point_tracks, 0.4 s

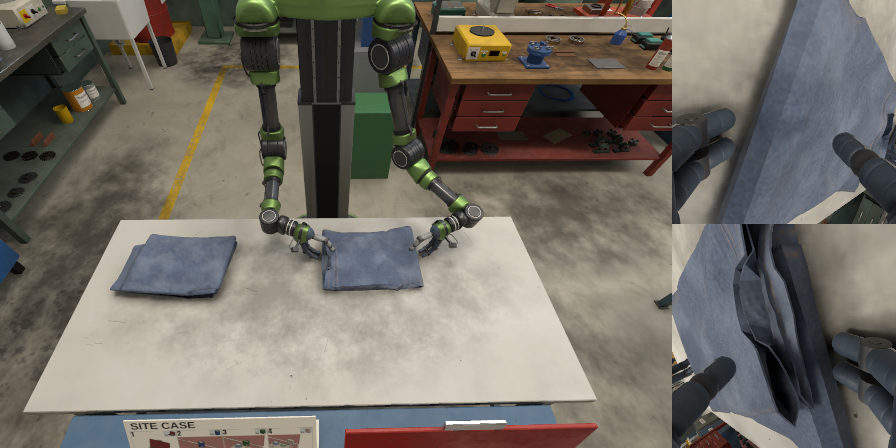R -47 107 1307, 67 61 42, -69 30 66, 69, tips 0 -44 145, 12 42 147, -12 43 146. L 319 102 1318, -66 67 35, -64 -25 -73, 70, tips 0 44 145, 12 -42 147, -12 -43 146. Base. Camera 1114, 1 -65 -76
0: (300.6, 232.0, 1.256)
1: (330.7, 247.8, 1.277)
2: (315.3, 253.5, 1.336)
3: (0.000, -0.044, 0.145)
4: (0.012, 0.042, 0.147)
5: (-0.012, 0.043, 0.146)
10: (441.0, 228.8, 1.276)
11: (411.7, 246.9, 1.286)
12: (422.5, 251.3, 1.351)
13: (0.000, 0.044, 0.145)
14: (0.012, -0.042, 0.147)
15: (-0.012, -0.043, 0.146)
base: (0.000, 0.000, 0.000)

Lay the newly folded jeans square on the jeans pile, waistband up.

0: (300.4, 232.2, 1.257)
1: (330.6, 248.0, 1.277)
2: (315.1, 253.7, 1.337)
4: (0.012, 0.043, 0.147)
10: (440.5, 228.7, 1.276)
11: (411.2, 246.9, 1.286)
12: (422.0, 251.3, 1.351)
14: (0.012, -0.043, 0.147)
